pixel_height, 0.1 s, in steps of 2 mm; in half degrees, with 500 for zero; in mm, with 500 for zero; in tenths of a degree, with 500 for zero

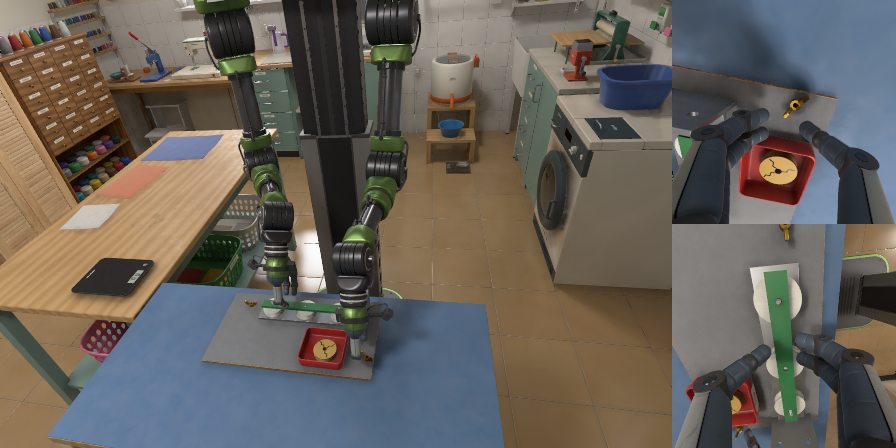R -217 774 759, 2 100 5, 20 -6 98, 27, tips 0 -23 146, 12 21 146, -12 21 145. L -33 800 606, 1 100 7, -10 7 -99, 33, tips 0 26 145, 12 -24 147, -12 -24 147. Base. Camera 1710, -6 58 81, 99 11 0

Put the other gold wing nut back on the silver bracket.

R274292470501511501503t500498500i500502500m500502501 L358344455500500500491t500496499i500504499m500504499 B500500500
